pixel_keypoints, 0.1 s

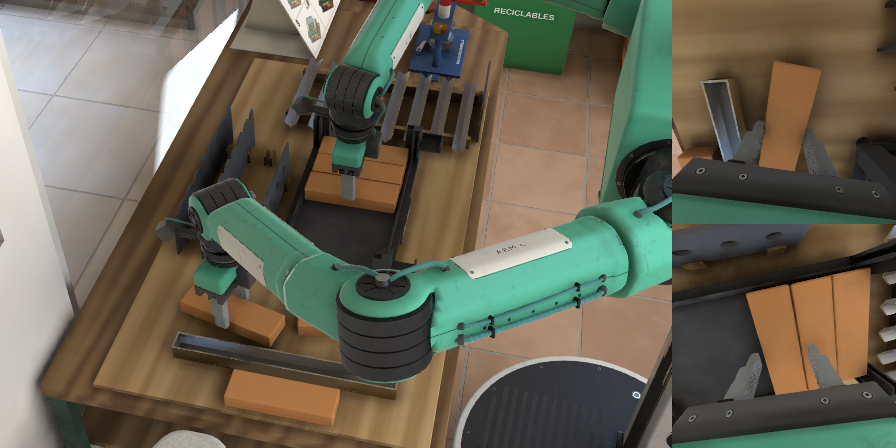R 30 -79 1556, 2 60 80, 23 -78 58, 60. L -160 127 1392, -1 70 71, 44 -63 64, 50. Base. Camera 1121, 2 -71 -71

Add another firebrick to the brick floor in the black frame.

R527332498523419504531393491 L394517488409578487390619492 B500500500
